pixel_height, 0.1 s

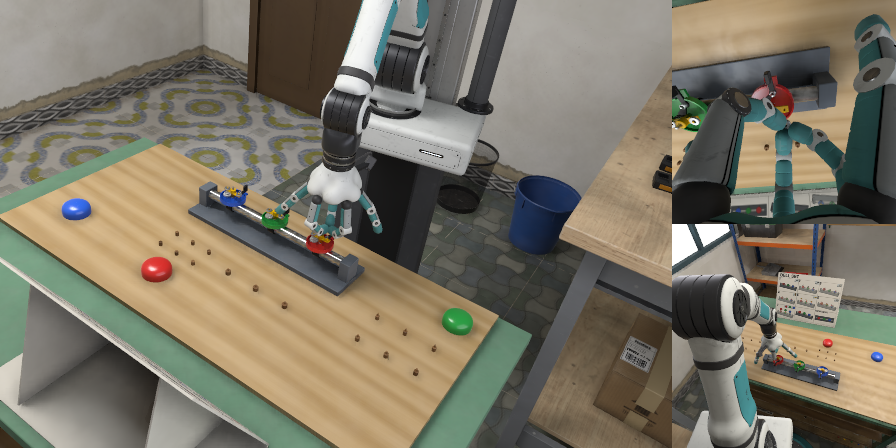R 70 700 945, 0 100 0, -11 0 -99, 7, tips 0 -10 132, 94 -31 143, 7 10 133, -7 9 133, -101 -33 139. Base. Camera 812, 7 58 81, 99 -12 0

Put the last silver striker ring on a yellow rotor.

R327231107500500500493t500503498i501500500m498497498r502497498l500500499 B500500500
